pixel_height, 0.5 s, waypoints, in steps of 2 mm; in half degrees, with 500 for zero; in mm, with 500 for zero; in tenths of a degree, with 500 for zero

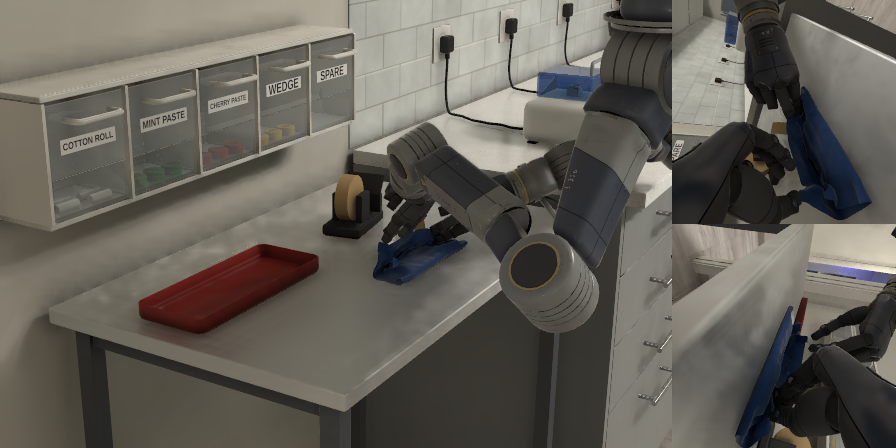R 170 550 1624, -72 52 46, -57 -6 -82, 0, tips 14 38 126, 24 48 125, 6 48 125, -10 43 56, -22 42 51. L 88 514 1523, -45 82 37, -52 10 -85, 21, tips 15 -29 124, 24 -64 125, 7 -65 125, -10 -41 66, -21 -39 60. Base. Camera 1443, 0 31 95, 100 1 0

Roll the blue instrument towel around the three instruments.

R439231447t502516494i498494498m499494497r500500500l500500500 L383221467479502461500t500500500i500500500m500500500r500501500l500500500 B500500500
